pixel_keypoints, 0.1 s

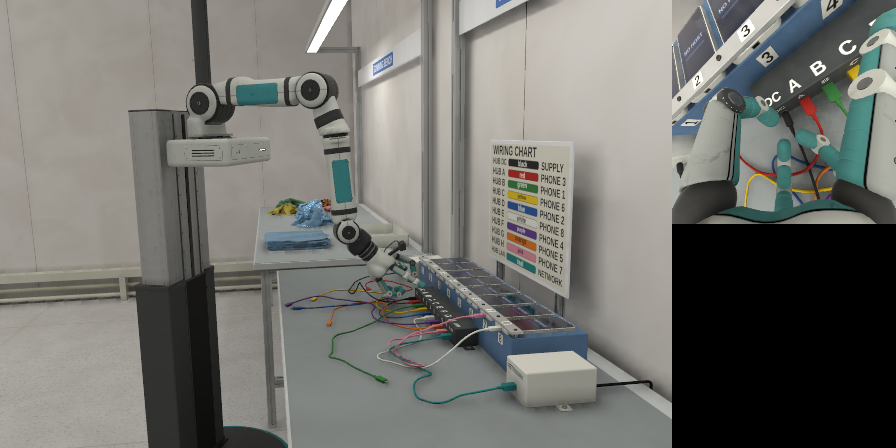R 212 188 1695, 72 67 19, -68 73 4, 28, tips 0 -22 132, 112 -36 130, 13 18 132, -13 18 132, -109 -35 133. Base. Camera 1366, -3 -99 -16

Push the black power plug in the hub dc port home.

R543560504578590504565611504t500500500i501500499m501501501r500500500l497499497
